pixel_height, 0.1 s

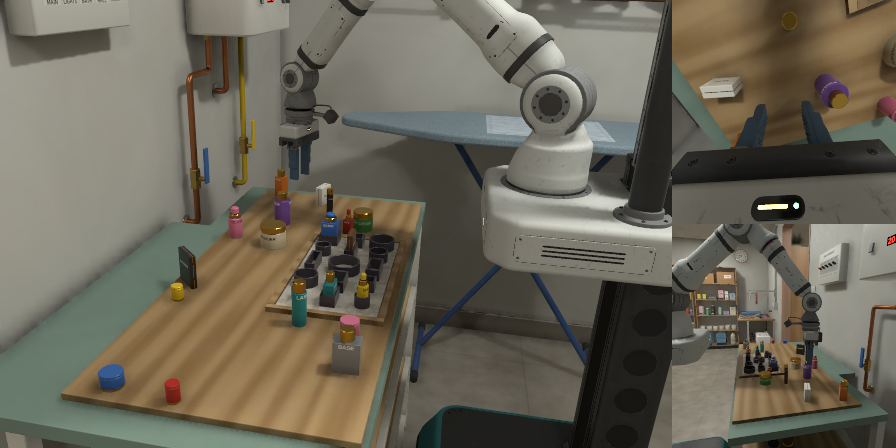R -77 424 1409, 0 100 -1, -45 0 -89, 41. Base. Camera 544, 1 37 93, 100 -2 0

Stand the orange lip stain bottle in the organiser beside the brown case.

R292165119501507501500 B500500500
